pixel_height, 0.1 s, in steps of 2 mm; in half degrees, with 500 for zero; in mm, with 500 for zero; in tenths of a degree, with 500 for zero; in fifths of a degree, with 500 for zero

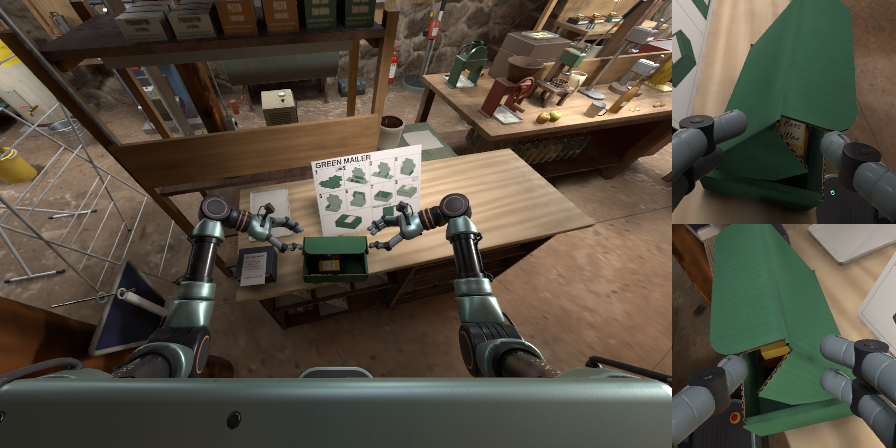R 116 574 379, -83 56 1, 12 17 98, 43, tips 0 -31 146, 12 29 147, -12 30 147. L -120 575 374, 82 57 2, 14 -17 -97, 51, tips 0 31 146, 12 -30 147, -12 -45 147. Base. Head 0 53. Camera 1618, 0 80 60, 100 0 0

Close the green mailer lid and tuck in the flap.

R374237517510488500497t500503499i500498499m500497499 L295238517510512499495t500497500i500503500m500507500 B500500500
